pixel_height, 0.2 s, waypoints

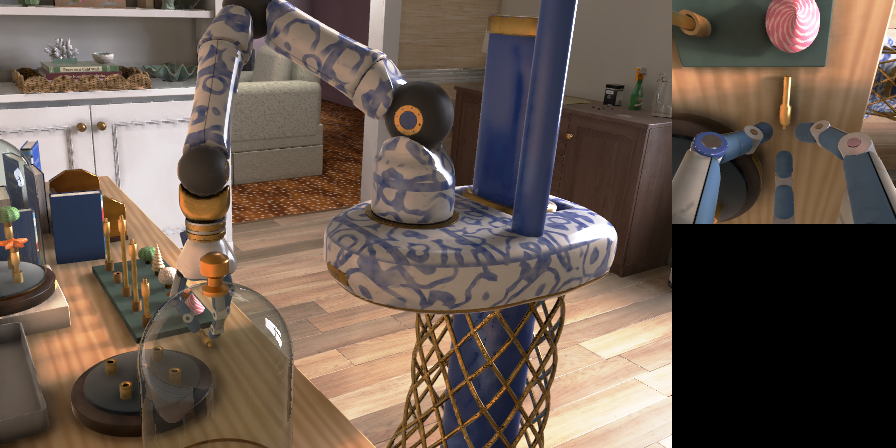R -184 502 944, 1 100 -1, 100 0 1, 26, tips 0 -21 147, 18 10 146, -18 10 147. Base. Camera 547, 1 33 94, 100 -4 0

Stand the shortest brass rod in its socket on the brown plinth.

R208317055500500500501i500500500m500500500 B500500500
